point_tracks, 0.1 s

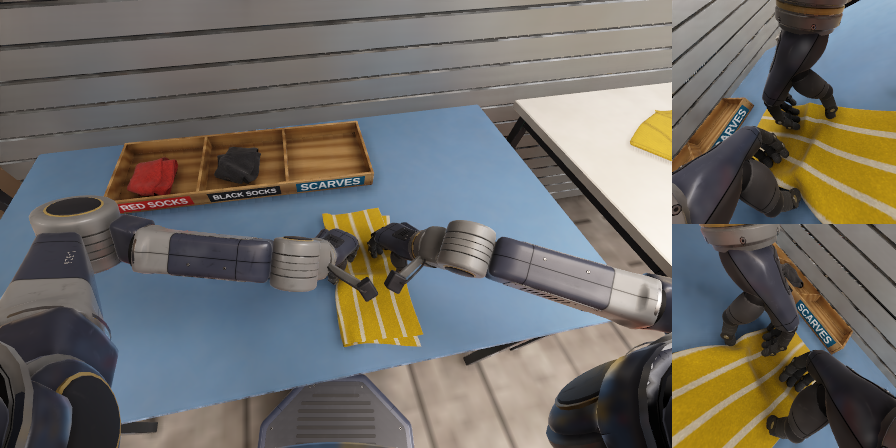R 108 84 626, 0 57 82, -56 -68 47, 49, tips 14 13 124, 21 78 126, 4 77 125, -13 77 122, -28 77 109. L 13 95 619, 1 57 82, -48 73 -50, 45, tips 15 -17 124, 21 -77 126, 4 -77 125, -12 -77 122, -28 -80 109. Base. Head 0 55. Camera 1377, 0 -57 -82
0: (393.8, 231.4, 0.527)
1: (394.9, 273.5, 0.609)
2: (374.5, 250.1, 0.642)
3: (0.014, 0.013, 0.124)
4: (0.021, 0.078, 0.126)
5: (0.004, 0.077, 0.125)
6: (-0.013, 0.077, 0.122)
7: (-0.028, 0.077, 0.109)
10: (341.5, 237.7, 0.520)
11: (333.6, 279.2, 0.602)
12: (347.8, 255.0, 0.635)
13: (0.015, -0.017, 0.124)
14: (0.021, -0.077, 0.126)
15: (0.004, -0.077, 0.125)
16: (-0.012, -0.077, 0.122)
17: (-0.028, -0.080, 0.109)
base: (0.000, 0.000, 0.000)
head: (-0.001, 0.961)

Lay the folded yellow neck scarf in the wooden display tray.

0: (394.0, 232.3, 0.530)
1: (392.2, 270.8, 0.617)
2: (377.4, 253.8, 0.641)
3: (0.015, 0.018, 0.124)
4: (0.021, 0.073, 0.126)
5: (0.004, 0.073, 0.125)
6: (-0.013, 0.071, 0.122)
7: (-0.028, 0.071, 0.109)
10: (341.3, 238.5, 0.522)
11: (334.0, 278.6, 0.606)
12: (346.4, 257.6, 0.635)
13: (0.015, -0.021, 0.124)
14: (0.021, -0.072, 0.126)
15: (0.004, -0.073, 0.125)
16: (-0.012, -0.072, 0.122)
17: (-0.028, -0.076, 0.109)
